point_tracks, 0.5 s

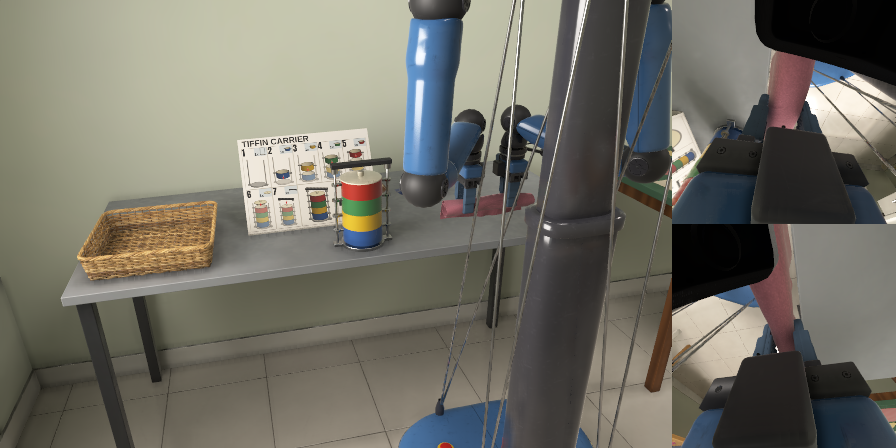R 473 -67 1476, 4 91 41, -19 -40 90, 28. L 347 -51 1453, 4 91 42, 20 41 -89, 42. Base. Camera 715, -4 -91 -42
0: (511.1, 156.9, 1.426)
1: (511.2, 202.0, 1.454)
2: (502.9, 195.7, 1.497)
10: (466.1, 161.9, 1.403)
11: (468.0, 208.5, 1.426)
12: (458.6, 200.0, 1.481)
base: (0.000, 0.000, 0.000)

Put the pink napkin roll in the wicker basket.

0: (511.0, 156.7, 1.426)
1: (511.0, 201.7, 1.455)
2: (503.0, 195.7, 1.497)
10: (466.1, 161.8, 1.403)
11: (467.8, 208.3, 1.427)
12: (458.8, 200.1, 1.480)
base: (-0.010, 0.005, 0.001)
